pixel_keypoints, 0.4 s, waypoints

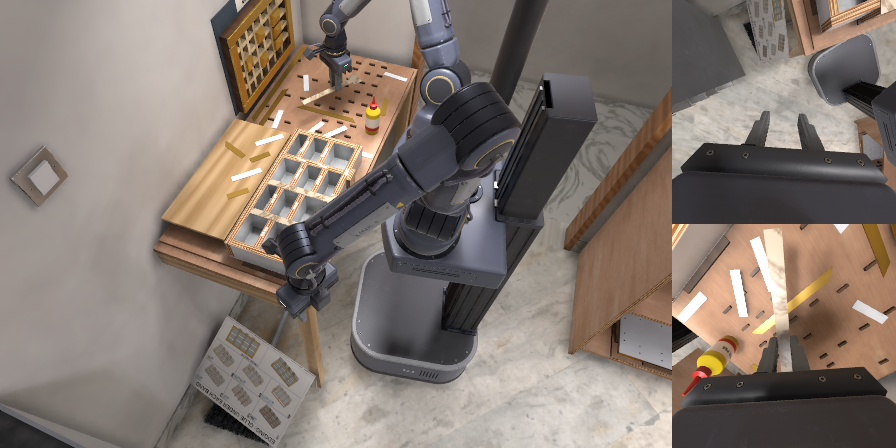R 0 -445 1432, 2 56 83, -56 -68 47, 17. L -49 166 888, 2 56 83, 72 -58 37, 40. Base. Camera 1879, -2 -56 -83

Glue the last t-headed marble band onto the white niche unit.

R491295432493347437492338436 L470582500 B500500500
